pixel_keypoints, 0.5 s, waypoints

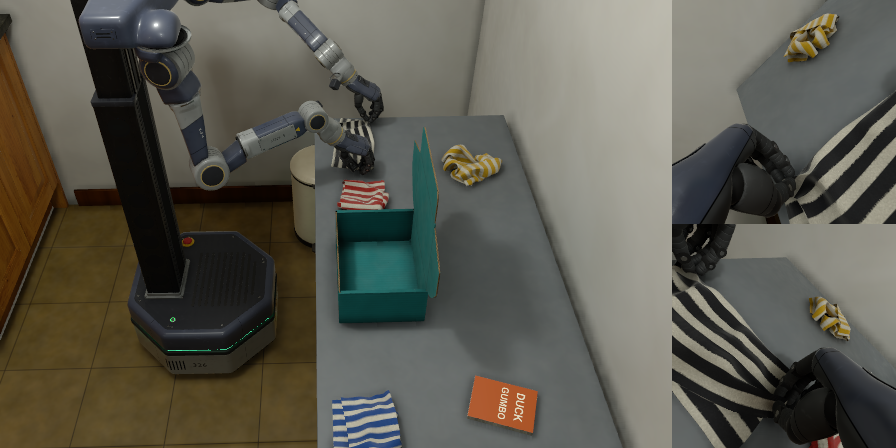R 57 -165 1954, 5 71 70, 97 -19 13, 3, tips 17 43 121, 21 60 124, 4 62 124, -13 59 122, -27 61 109. L 99 -327 2102, 4 73 69, -99 -5 11, 0, tips 16 -43 122, 20 -57 125, 4 -57 124, -12 -53 121, -28 -55 109. Base. Camera 2044, 0 -72 -69

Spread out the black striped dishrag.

R519360498517411498522410498t500502499i500498499m500500500r500500500l500501500 L530290500t500492497i500506498m500500499r500500500l500500500 B500500500
